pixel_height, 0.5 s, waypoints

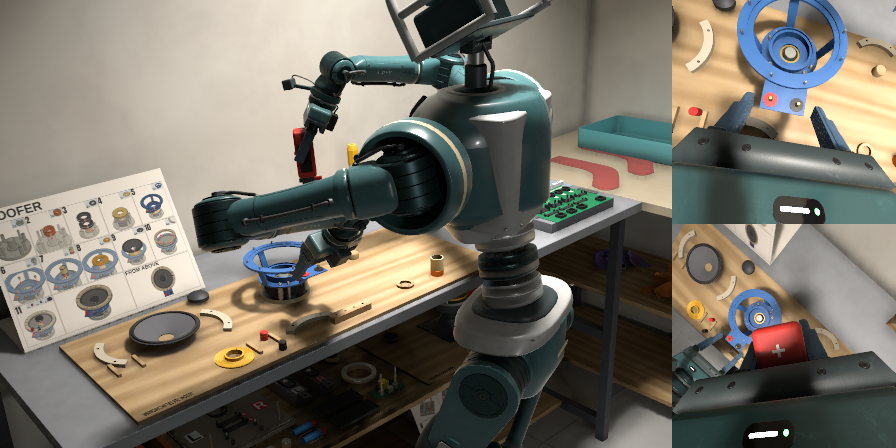R -107 477 1702, -45 89 -3, -5 1 100, 42. L -80 666 1499, -40 77 50, 78 0 63, 80. Base. Camera 776, -2 36 93, 100 6 0

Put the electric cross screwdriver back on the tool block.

R309138297501542496490 L299263148481500486470 B500500500
